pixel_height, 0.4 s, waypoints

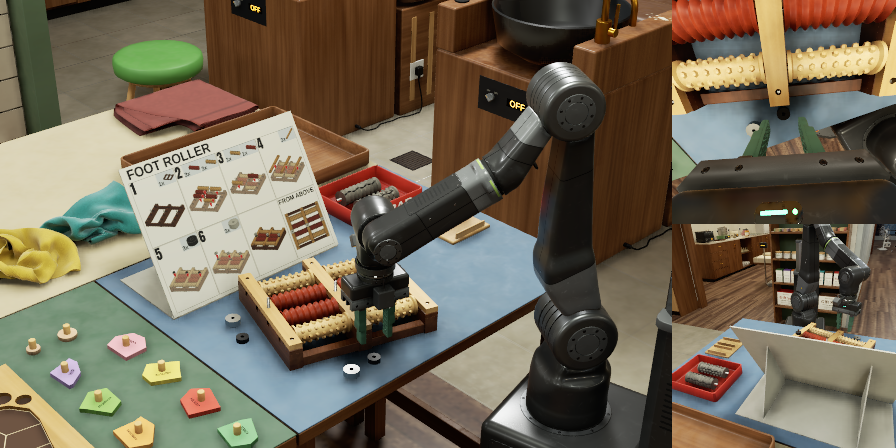R 63 1107 1604, 0 100 1, 91 -1 41, 40. Base. Camera 1168, 0 48 88, 100 1 0

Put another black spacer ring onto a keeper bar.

R373352016499500500500 B500500500
